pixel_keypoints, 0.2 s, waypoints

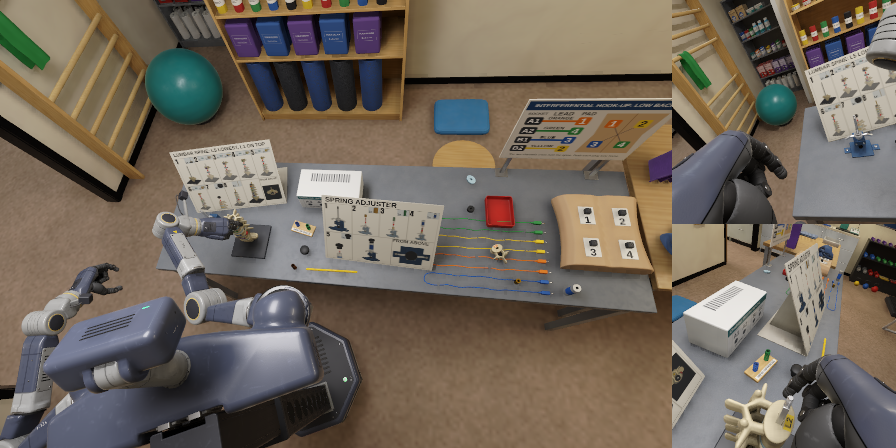R -390 1 1250, 17 2 99, 98 5 -17, 41, tips 15 8 124, 15 84 125, 7 44 70, -10 41 61, -22 40 55. L -707 176 1086, 32 14 94, 33 91 -25, 30, tips 15 -16 124, 15 -78 125, 7 -43 74, -10 -40 66, -21 -39 59. Base. Camera 1305, -14 -39 -91

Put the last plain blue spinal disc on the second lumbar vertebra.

R378498500388498499401500501t500500500i500501500m500500504r500500502l500500501 L243580500283593499280567501t500500500m500500500r500500500l500500500 B500500500
